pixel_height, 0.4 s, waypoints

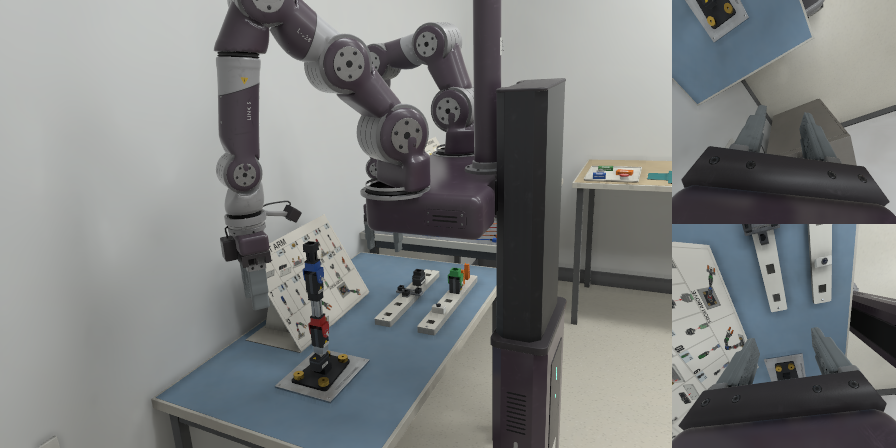R 95 515 1474, 0 100 -1, 86 -1 -50, 74. L -172 390 899, 1 100 1, 37 1 -93, 48. Base. Camera 762, -2 29 96, 100 8 0

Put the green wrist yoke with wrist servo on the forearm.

R417253184501500499500 L256294373500500500500 B500500500
